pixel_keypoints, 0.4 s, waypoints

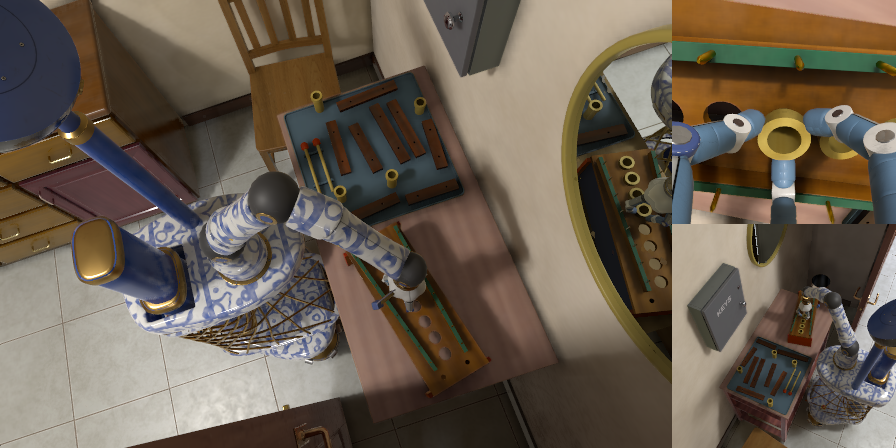R 179 168 1255, 10 29 95, -13 -94 30, 31, tips 0 -23 146, 21 12 146, -21 11 146. Base. Camera 1400, -11 -31 -94

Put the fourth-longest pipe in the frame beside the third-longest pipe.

R569584504569606506567586502t500507497i492495497m507495497 B500500500
